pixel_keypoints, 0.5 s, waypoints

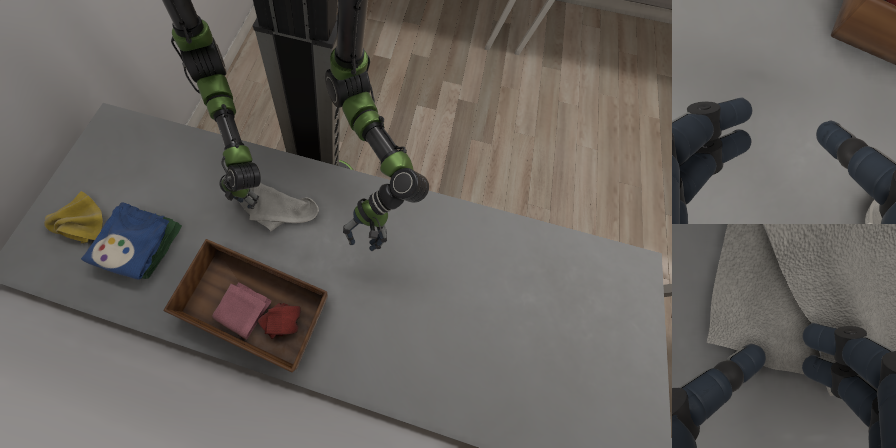R -323 -81 1117, 3 35 94, 94 32 -15, 23, tips 0 -21 145, 12 20 146, -12 19 146. L 77 52 904, -13 69 71, -99 -15 -3, 42, tips 0 30 146, 12 -29 146, -12 -29 147. Base. Camera 1835, 1 -34 -94

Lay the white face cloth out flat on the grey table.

R397436472399456476416464476t500489500i500510500m500512500 L534481500514523500537528500t500500500i500500501m500499500 B500500500
